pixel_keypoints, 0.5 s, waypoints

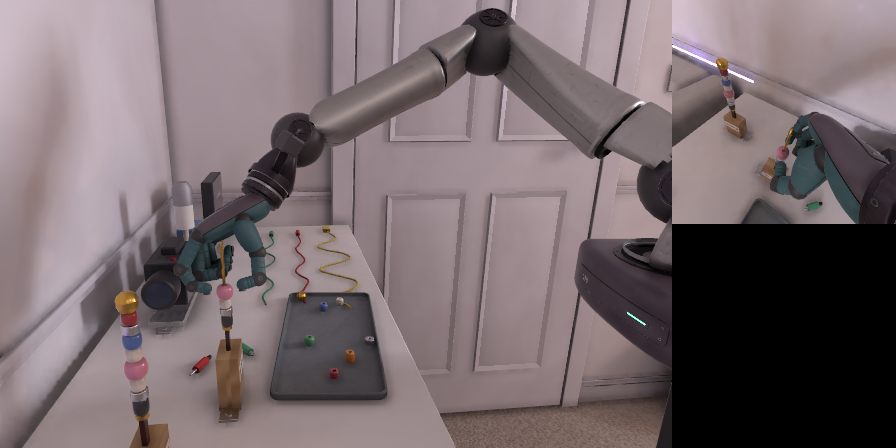R -140 91 576, 10 99 -14, -97 7 -23, 17, tips 17 25 107, 17 69 107, 6 43 73, -10 41 64, -22 39 56. Base. Camera 401, 0 -96 -28

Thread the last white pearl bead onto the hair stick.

R388460545405590545381594548t500504499i500497500m500500501r500500502l500500502 B500500500
